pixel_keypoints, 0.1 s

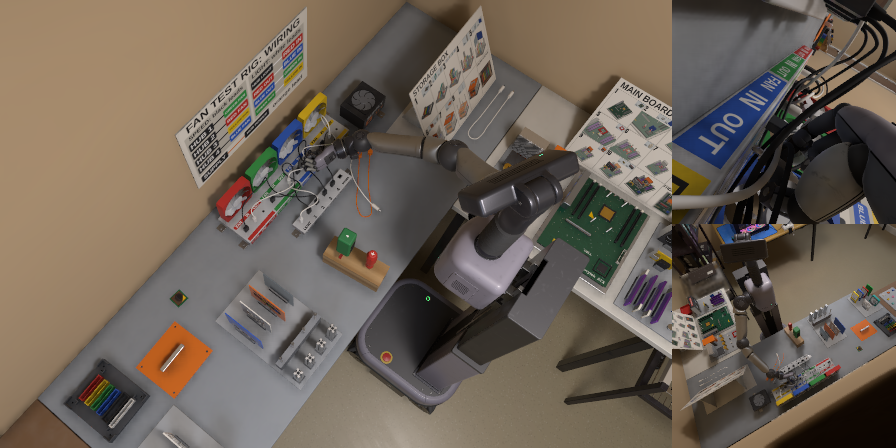R -105 -209 1785, -86 -21 47, -42 82 -40, 0, tips 14 30 91, 15 48 93, 6 39 52, -8 37 46. Base. Camera 2443, 5 -36 -93

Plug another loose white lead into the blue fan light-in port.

R496413498465402497463406499t503518488i505480486m500500500r500500500 B500500500
